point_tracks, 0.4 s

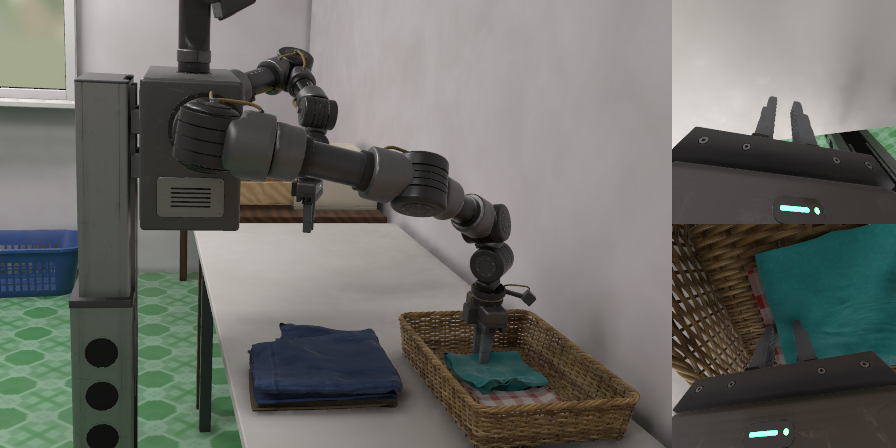R 303 271 1615, -5 95 32, 21 32 -92, 25. L -70 6 1946, -6 97 24, -16 23 -96, 21. Base. Camera 666, 6 -97 -24
0: (486.1, 300.2, 1.576)
1: (475.7, 347.5, 1.636)
2: (484.0, 357.8, 1.594)
10: (309.7, 178.8, 1.917)
11: (305.6, 227.4, 1.926)
12: (308.7, 223.6, 1.966)
base: (0.000, 0.000, 0.000)

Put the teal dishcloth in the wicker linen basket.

0: (487.1, 301.9, 1.571)
1: (477.4, 349.9, 1.627)
2: (484.1, 358.4, 1.594)
10: (309.9, 178.8, 1.917)
11: (305.7, 227.5, 1.926)
12: (308.8, 223.7, 1.966)
